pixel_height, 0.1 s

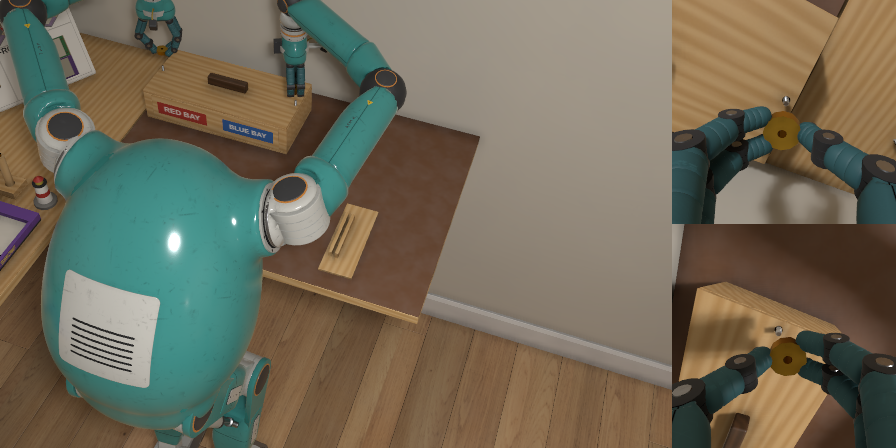R -47 1204 1467, 1 100 0, 10 0 -99, 16, tips 0 -17 144, 12 17 146, -12 17 145. L -375 1202 1594, 0 100 0, -100 0 -4, 17, tips 0 18 145, 12 -17 146, -12 -15 145. Base. Camera 1349, 3 75 66, 100 -4 0

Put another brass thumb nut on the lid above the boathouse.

R294088136498500500485t500522489i500480491m500481492 L160051138499500499485t500480491i500519492m500514494 B500500500
